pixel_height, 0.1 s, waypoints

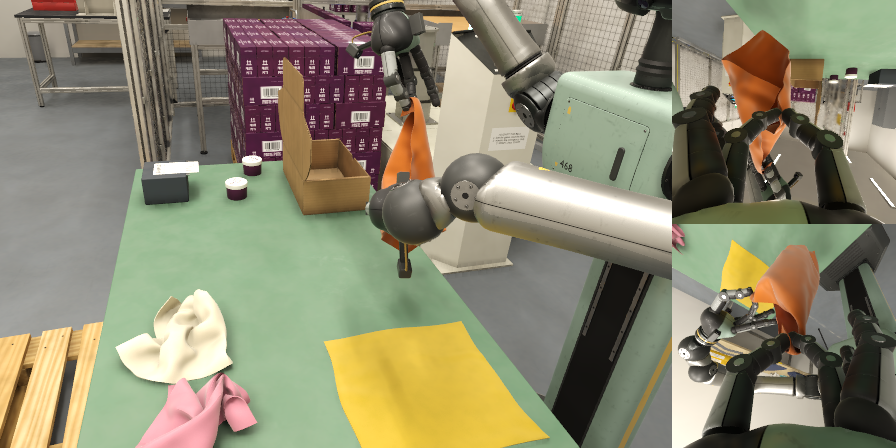R 130 216 846, 25 89 -39, 56 20 80, 0, tips 0 -1 143, 23 77 145, 0 10 149, -23 77 145. L 109 362 721, 2 44 90, -100 2 1, 0, tips 0 6 147, 23 -77 145, 0 -10 148, -23 -84 143. Base. Camera 587, 2 48 88, 100 -4 0

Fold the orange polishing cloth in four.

R396103363502516494500t500523485i500500500m500456468r500501500 L393201240488493500501t500469479i500500500m500543469r500497497 B500500500
